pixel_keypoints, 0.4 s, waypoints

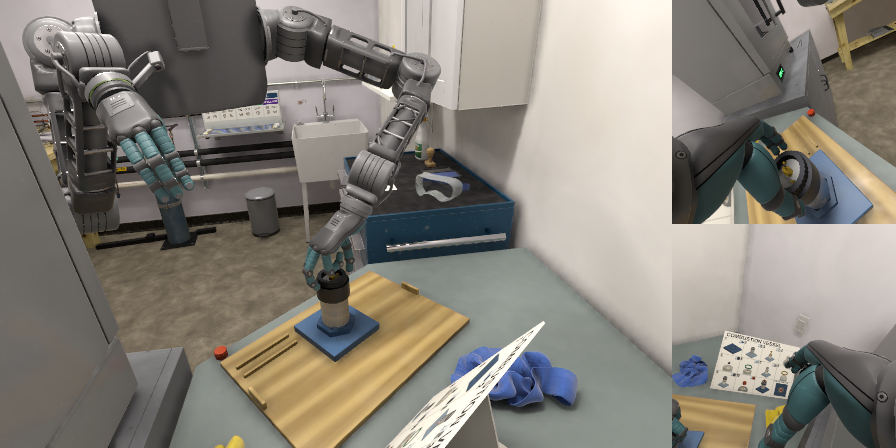R -225 -65 541, 40 82 41, 42 23 -88, 96, tips 15 -12 123, 21 106 124, 4 106 125, -13 107 122. L -9 104 776, 8 90 43, 82 -31 49, 73, tips 15 -2 125, 23 -91 126, 7 -90 125, -10 -40 65. Base. Camera 589, -7 -90 -43

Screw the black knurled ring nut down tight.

R292313499342425499347439498t500500500i500500500r500500500 L490496500501557517487591481t500500500i500500500m500500500r500500500 B500500500
